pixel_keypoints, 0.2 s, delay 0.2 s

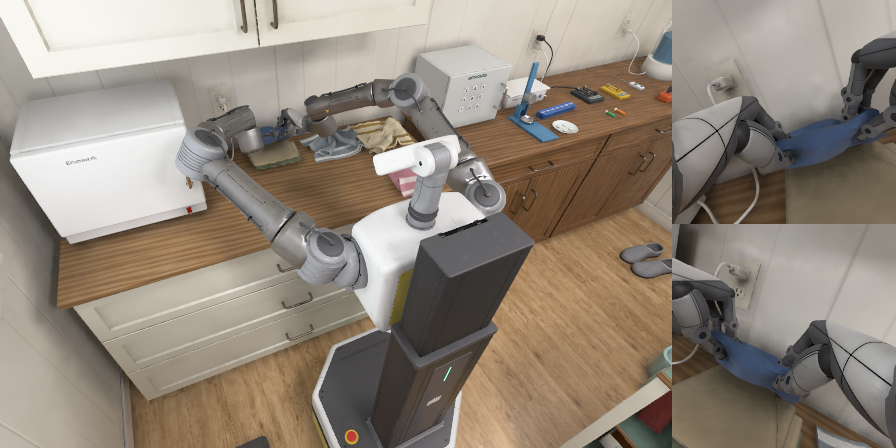R -220 -358 1528, -58 41 71, -46 -88 12, 4, tips 16 35 136, 24 54 136, 7 57 136, -11 52 131. L -319 -326 1493, -3 23 97, 46 87 -19, 4, tips 16 -36 135, 26 -54 136, 6 -58 137, -11 -52 132. Base. Camera 1375, 3 -71 -71

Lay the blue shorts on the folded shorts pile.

R460341499445371500444366499t503521493i499491497m499494497r500499500 L411357499418380500416376499t502479493i496509496m500507496r500501500 B500500500
